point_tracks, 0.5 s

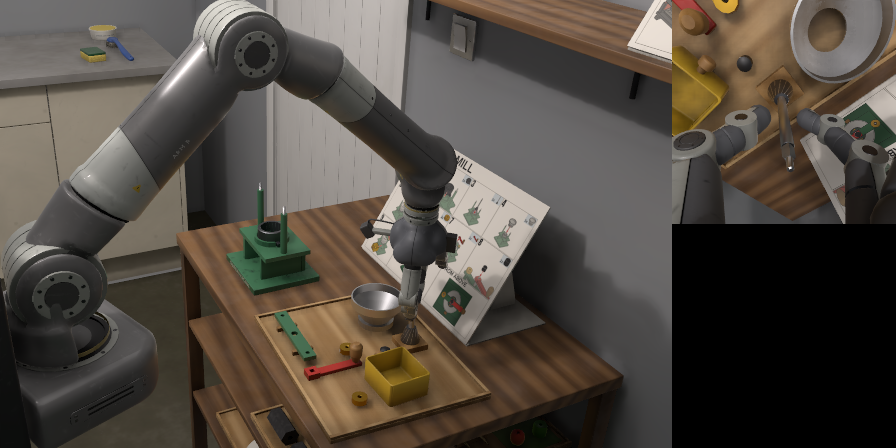R 140 140 1407, -2 86 51, 29 -48 83, 25, tips 0 -25 176, 30 125 157, 0 23 178, -30 125 157. Camera 855, 4 -89 -45
0: (417.2, 244.2, 1.346)
1: (409.8, 307.5, 1.388)
2: (414.9, 293.4, 1.426)
3: (0.000, -0.025, 0.176)
4: (0.030, 0.125, 0.157)
5: (0.000, 0.023, 0.178)
6: (-0.030, 0.125, 0.157)

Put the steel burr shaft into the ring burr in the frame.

0: (417.3, 244.1, 1.346)
1: (410.9, 304.8, 1.395)
2: (414.1, 295.9, 1.419)
3: (0.000, -0.018, 0.176)
5: (0.000, 0.013, 0.178)
